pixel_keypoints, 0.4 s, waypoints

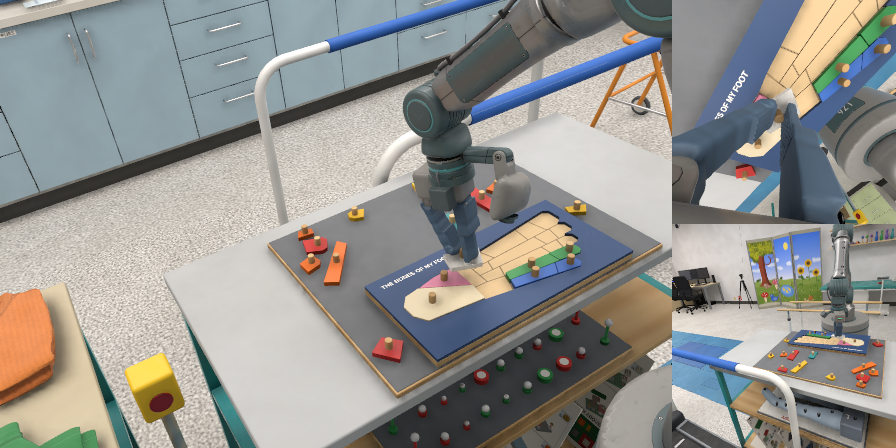R 211 43 977, 27 86 44, 73 12 -67, 11. Base. Camera 1508, -11 -81 -58

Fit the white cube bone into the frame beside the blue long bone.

R644459478650555479667556485 B500500500
